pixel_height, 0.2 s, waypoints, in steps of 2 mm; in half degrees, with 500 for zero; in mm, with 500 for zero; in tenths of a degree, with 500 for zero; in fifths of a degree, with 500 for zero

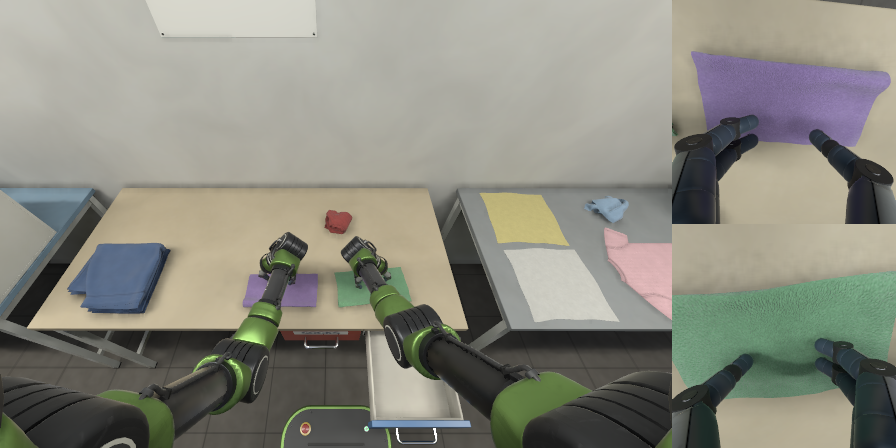R 132 948 467, -1 100 0, -100 -1 -7, 67, tips 0 -43 146, 12 41 147, -12 42 147. L -201 898 455, 0 100 6, -100 0 0, 55, tips 0 37 146, 12 -36 146, -12 -36 146. Base. Head 0 52. Camera 1761, 0 79 62, 100 0 0

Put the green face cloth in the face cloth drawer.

R370282403500500500501t500500500i500500500m500501500 L279278432500500500501t500500500i500500500 B500500500 E501500
